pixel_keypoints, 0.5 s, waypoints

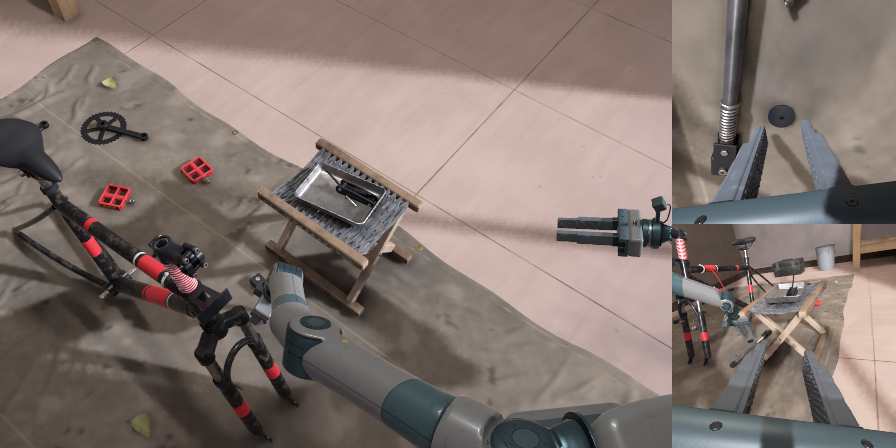R 524 12 1523, -94 -4 34, 31 -53 79, 45. L -204 236 1747, -33 41 85, -44 73 -53, 41. Camera 1596, 1 -58 -81

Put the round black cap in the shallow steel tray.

R780510500 L434615509418649509429622509
